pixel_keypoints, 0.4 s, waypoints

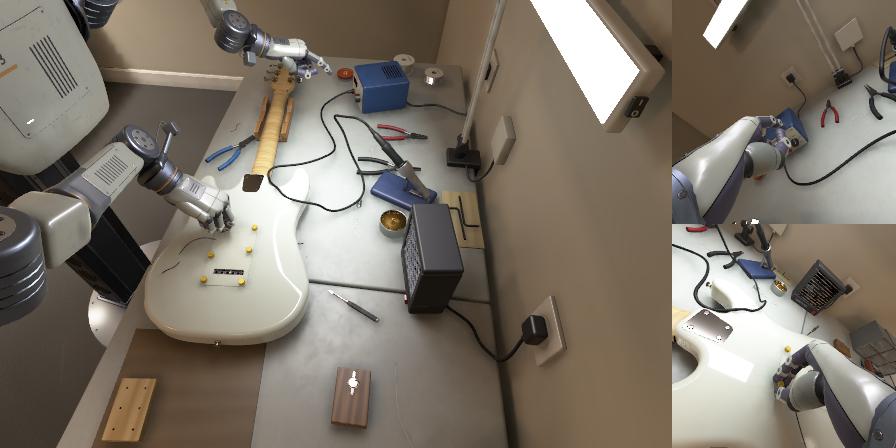R -248 -1 805, 0 61 79, 98 15 -12, 3, tips 13 38 124, 24 54 126, 7 56 126, -10 40 63, -21 39 56. L -77 -390 1031, 37 49 79, -90 40 17, 0, tips 33 -78 94, 29 -110 121, 5 -40 64, -10 -37 59, -22 -37 54. Base. Camera 716, 0 -61 -79

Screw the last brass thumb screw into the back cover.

R368438501383494504385502496t505514495i499496499m499493497r500500497l500500497 L450227500t500500500i500500500m500500500r500500500l500500500 B500500500
